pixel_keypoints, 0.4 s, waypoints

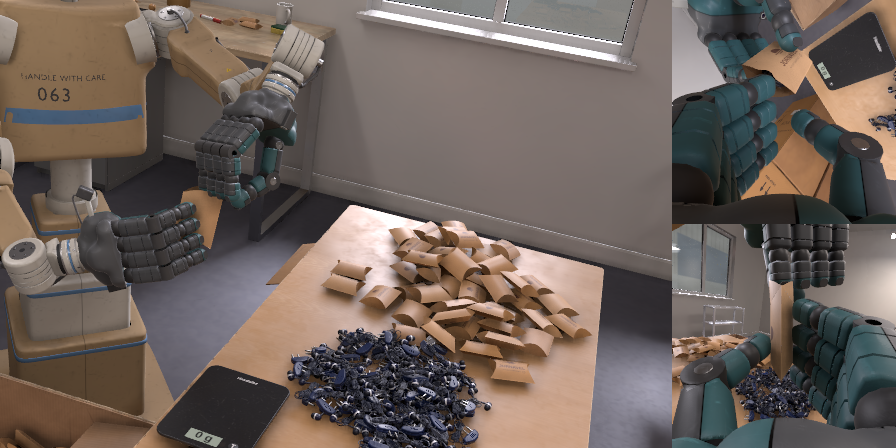R -258 11 1374, 97 -23 13, 19 31 -93, 21, tips 0 -27 180, 43 19 183, 14 19 183, -14 19 183, -43 19 183. L -176 -59 1343, -41 90 -13, 67 40 63, 16, tips 0 22 180, 43 -19 184, 14 -19 184, -14 -19 184, -43 -19 184. Camera 948, 12 -90 -43

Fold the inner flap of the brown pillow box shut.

R281532500350504495351512505t500514496i500494498m500493498r500493497l500494498 L424360501403461502385446500t500500500i500501500m500500500r500500500l500500500
